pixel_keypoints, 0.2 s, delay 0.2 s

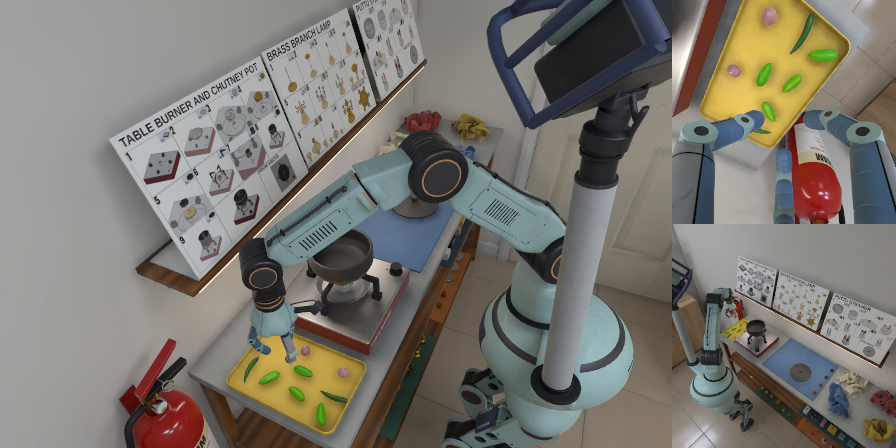R -119 267 949, 7 77 63, -42 60 -69, 46, tips 0 -31 147, 27 15 147, -27 16 147. Base. Camera 1791, -7 -78 -62

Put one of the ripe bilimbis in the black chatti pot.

R445672546462703541442739544t500500500i500500500m500500500
